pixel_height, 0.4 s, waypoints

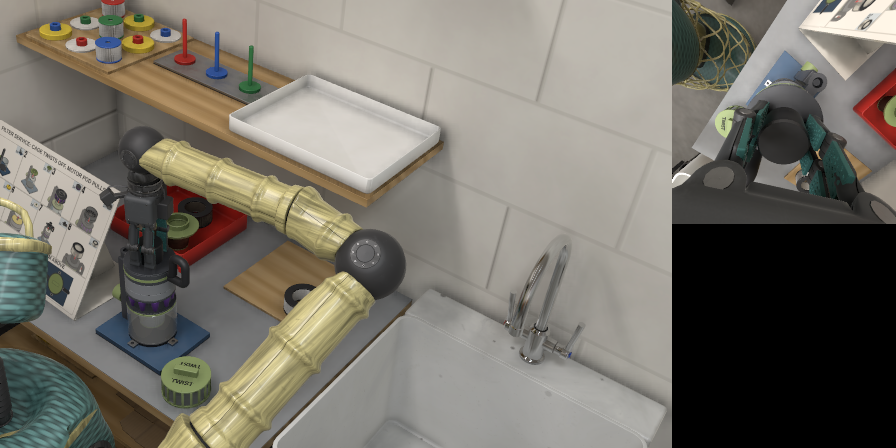R -271 1029 1295, 1 100 0, 22 0 98, 50. Base. Camera 1261, 6 58 81, 100 -10 0

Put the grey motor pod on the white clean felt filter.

R148255216500500500490 B500500500
